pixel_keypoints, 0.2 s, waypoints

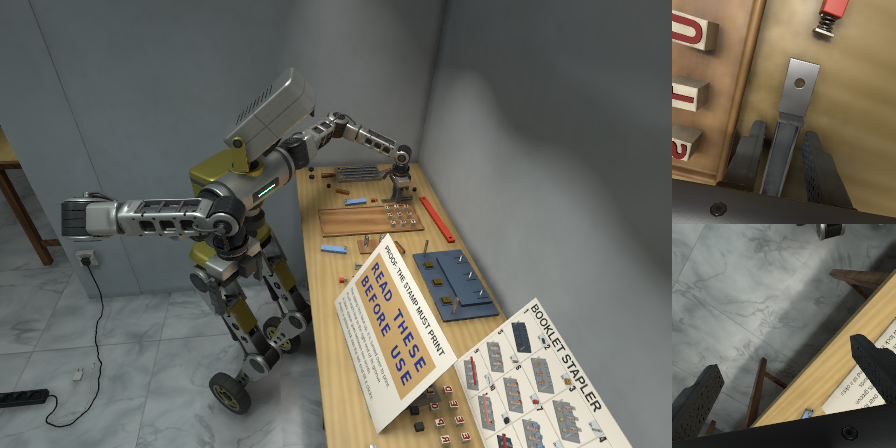R -211 148 900, -4 78 63, 53 -52 67, 110. L 256 -110 1745, -4 78 63, -22 -62 76, 32. Base. Camera 1009, 4 -78 -63

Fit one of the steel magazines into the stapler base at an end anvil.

R397539500 L563424500558456497561464503 B500500500
